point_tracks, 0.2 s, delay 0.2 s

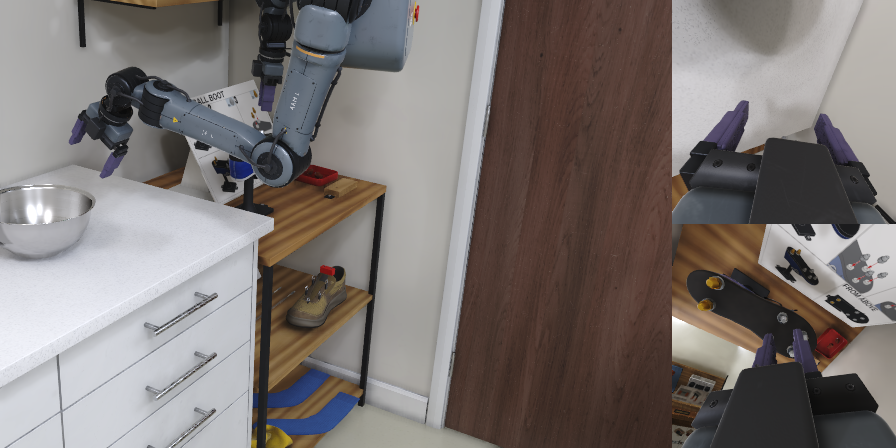R -188 -319 2114, -17 88 45, -27 -48 84, 27. L -535 -150 1737, -53 62 57, -69 -71 13, 94. Base. Camera 787, 7 -93 -37
0: (270.3, 59.6, 2.060)
1: (266.1, 106.4, 2.094)
2: (262.6, 100.2, 2.133)
10: (110.9, 116.0, 1.668)
11: (73.7, 136.3, 1.744)
12: (107.5, 172.7, 1.729)
base: (0.000, 0.000, 0.000)

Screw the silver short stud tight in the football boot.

0: (275.0, 54.8, 2.046)
1: (271.4, 106.0, 2.063)
2: (261.4, 89.6, 2.146)
10: (110.8, 115.9, 1.668)
11: (73.6, 136.2, 1.744)
12: (107.4, 172.6, 1.729)
